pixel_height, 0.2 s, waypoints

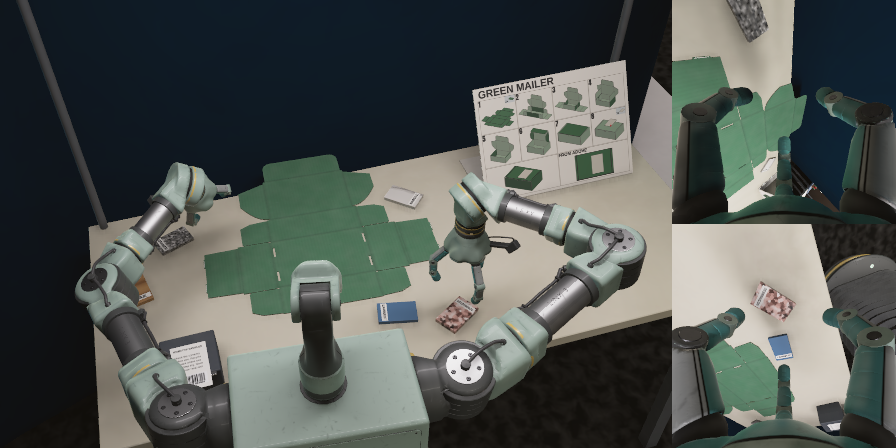R 215 1250 1081, 0 100 0, -66 0 -75, 96, tips 0 -57 147, 48 28 147, -48 28 147. L -367 1219 1328, -5 76 65, -66 -52 55, 80, tips 0 49 147, 42 -24 147, -41 -24 147. Base. Camera 1409, -3 70 71, 100 4 0

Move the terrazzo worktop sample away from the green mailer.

R463278159500500500501t500500500i500500500m500500500 L201197190500500500501t500500500i500500500m500500500 B524476488
